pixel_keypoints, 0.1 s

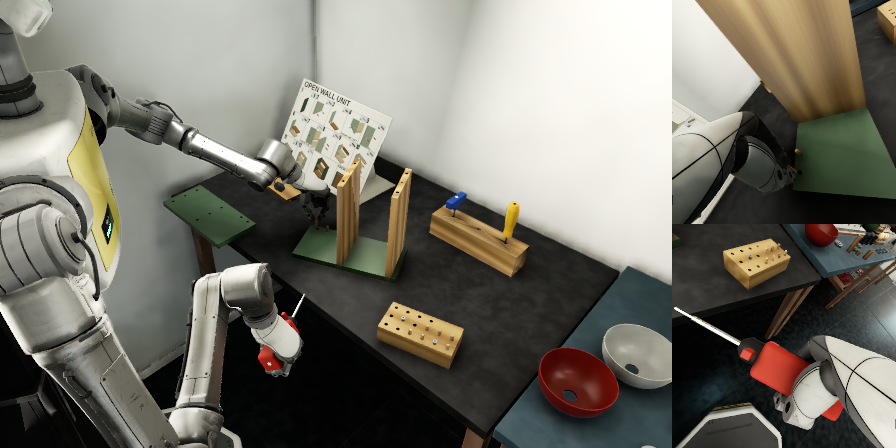R -136 286 1115, -36 63 69, 87 50 0, 0, tips 17 40 129, 24 57 132, 6 49 131, -11 57 130. L -58 -22 1543, 0 79 61, -99 9 -12, 0, tips 17 -40 134, 17 -61 135, 7 -47 74, -11 -44 66. Base. Camera 1736, 0 -79 -61

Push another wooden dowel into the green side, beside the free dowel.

R453658499432695499440702499t493520493i498488496m500500499r500498499 L479438501476489501483487500t500496499i501503499m500500500r500500500 B500500500
